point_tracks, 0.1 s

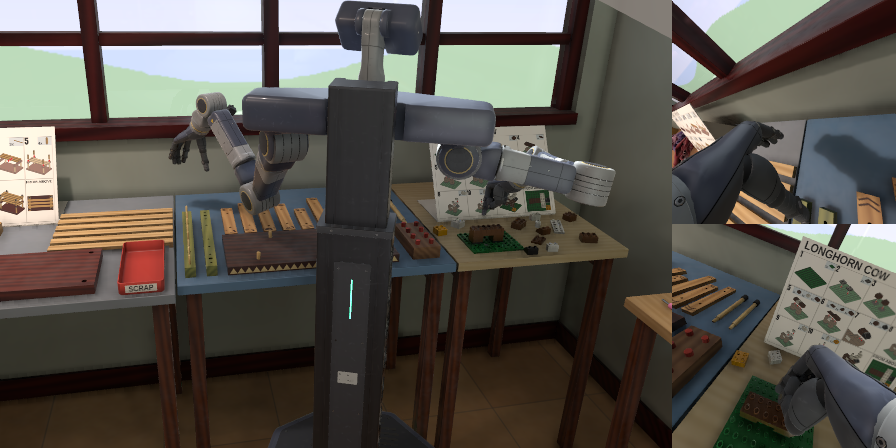R 443 -35 1928, -35 88 32, -19 -40 90, 0, tips 21 45 81, 17 48 125, 7 43 75, -10 40 66, -22 39 61. L -442 -188 2027, -3 92 39, 78 27 -57, 96, tips 15 12 123, 21 -106 124, 4 -106 125, -13 -107 122, -28 -104 102. Base. Camera 804, 3 -92 -39
0: (501.9, 174.3, 1.890)
1: (486.0, 212.3, 1.919)
2: (483.2, 209.8, 1.937)
3: (0.021, 0.045, 0.081)
4: (0.017, 0.048, 0.125)
5: (0.007, 0.043, 0.075)
6: (-0.010, 0.040, 0.066)
7: (-0.022, 0.039, 0.061)
10: (190.6, 124.9, 1.980)
11: (205.3, 166.7, 1.994)
12: (181.0, 158.7, 2.060)
13: (0.015, 0.012, 0.123)
14: (0.021, -0.106, 0.124)
15: (0.004, -0.106, 0.125)
16: (-0.013, -0.107, 0.122)
17: (-0.028, -0.104, 0.102)
base: (0.000, 0.000, 0.000)

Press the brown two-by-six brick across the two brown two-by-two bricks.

0: (500.5, 177.2, 1.874)
1: (487.6, 215.8, 1.911)
2: (484.9, 212.9, 1.929)
3: (0.021, 0.045, 0.080)
4: (0.018, 0.048, 0.125)
5: (0.007, 0.043, 0.074)
7: (-0.022, 0.039, 0.060)
10: (190.5, 125.0, 1.980)
11: (205.2, 166.7, 1.994)
12: (180.9, 158.8, 2.060)
